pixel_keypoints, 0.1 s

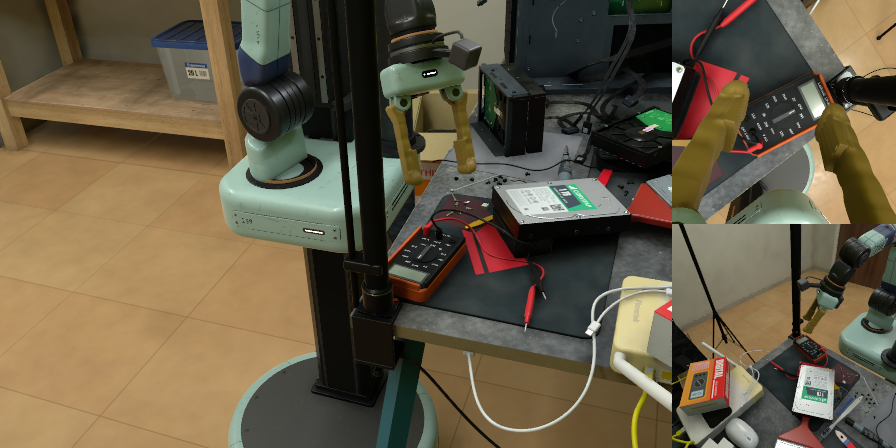R 119 -67 830, 20 97 11, -95 22 -21, 50. Camera 541, -8 -85 -53

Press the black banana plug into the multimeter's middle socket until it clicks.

R581255502630399497573417497
